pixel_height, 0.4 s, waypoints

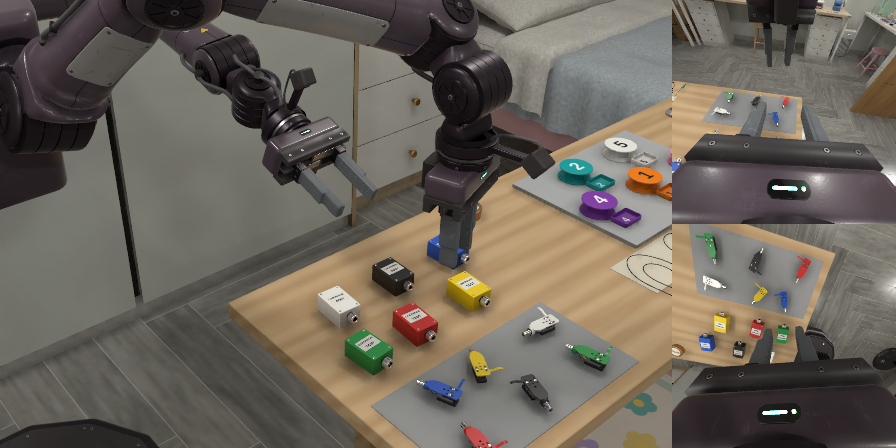R 147 554 819, 0 100 0, -52 0 -85, 32. L 23 547 924, 64 37 -67, -73 0 -69, 50. Camera 803, 0 54 84, 100 0 0

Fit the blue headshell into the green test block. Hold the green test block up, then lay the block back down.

R448309152500500500500 L350257159
